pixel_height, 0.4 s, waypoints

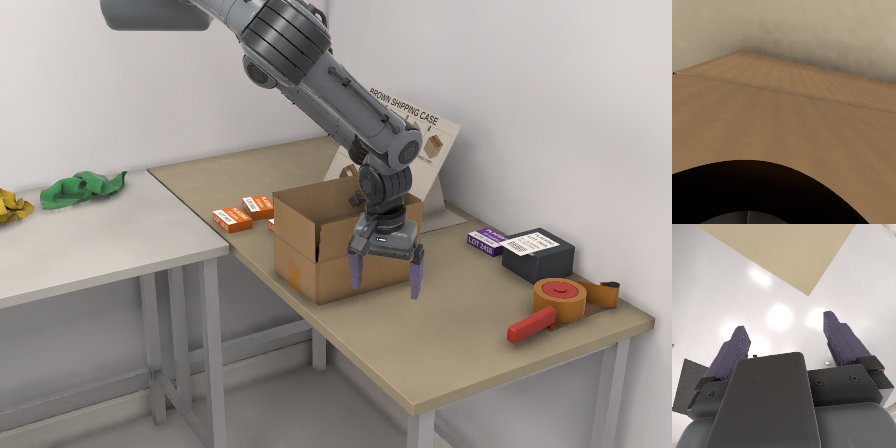R 90 748 1413, 4 99 13, 95 0 -32, 94. L 115 939 1877, 5 99 -9, -86 0 -52, 65. Base. Camera 972, 0 41 91, 100 -1 0

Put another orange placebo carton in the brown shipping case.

R385283223 L383264027500500499515 B500500500
